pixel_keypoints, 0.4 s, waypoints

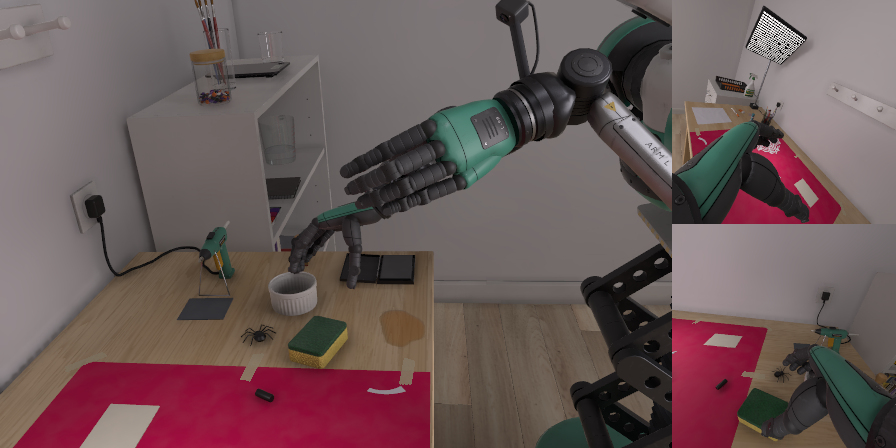R -21 79 958, -25 97 -5, -92 -22 33, 86, tips 15 -4 124, 21 97 126, 4 98 125, -12 98 122, -28 98 106. L 43 -63 621, -79 33 51, 44 -27 86, 96, tips 15 12 123, 21 -106 124, 4 -106 125, -13 -107 122, -28 -104 102. Camera 1341, -8 -91 -41

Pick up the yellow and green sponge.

R498507492511628507452597512t500500500i500500500m500500500r500500500 L644339500559396500517426500
